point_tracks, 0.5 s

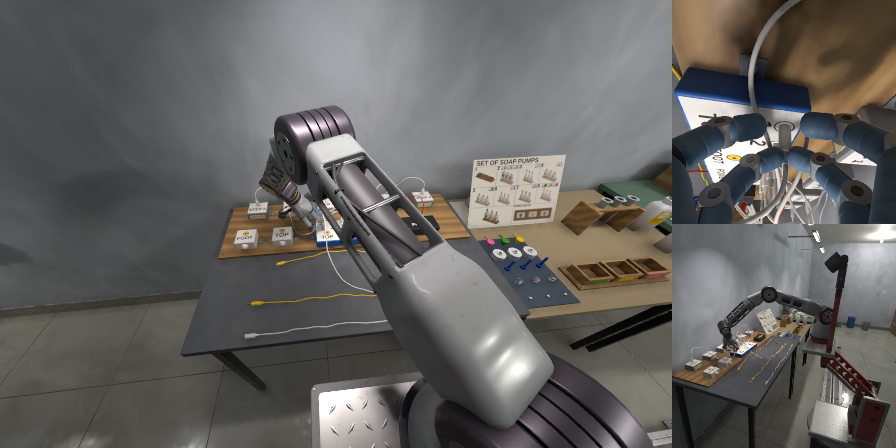R -76 -13 894, 47 50 73, -35 -66 67, 22, tips 18 -19 131, 18 19 130, -18 9 144, -18 -8 144. Base. Head -6 45. Camera 692, 0 -71 -70
0: (298.3, 202.9, 0.806)
1: (317.5, 223.3, 0.880)
2: (314.4, 216.4, 0.908)
3: (0.018, -0.019, 0.131)
4: (0.018, 0.019, 0.130)
5: (-0.018, 0.009, 0.144)
6: (-0.018, -0.008, 0.144)
base: (0.000, 0.000, 0.000)
head: (-0.100, 0.780)

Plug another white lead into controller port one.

0: (298.7, 202.7, 0.806)
1: (317.7, 223.4, 0.879)
2: (314.6, 216.5, 0.908)
4: (0.018, 0.020, 0.131)
5: (-0.018, -0.006, 0.137)
6: (-0.018, 0.007, 0.137)
head: (-0.101, 0.780)
